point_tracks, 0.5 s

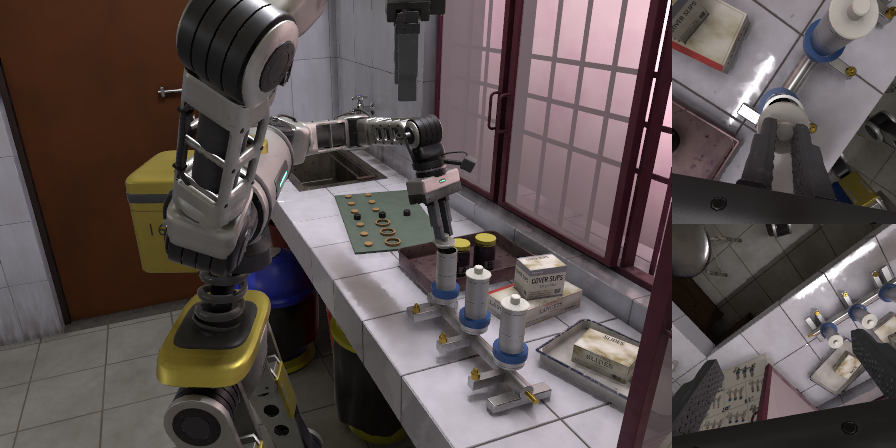R 85 -176 675, 4 92 40, 6 -40 91, 110. L 221 16 1121, 22 96 17, -76 28 -59, 15. Base. Camera 1506, -4 -92 -40
0: (405.2, -25.4, 0.627)
1: (406.7, 90.1, 0.616)
2: (401.3, 73.1, 0.734)
10: (431.0, 174.1, 1.101)
11: (436.8, 233.3, 1.111)
12: (447.7, 228.3, 1.132)
base: (0.000, 0.000, 0.000)

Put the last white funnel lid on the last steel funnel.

10: (434.1, 182.1, 1.101)
11: (440.8, 240.8, 1.113)
12: (450.0, 236.4, 1.131)
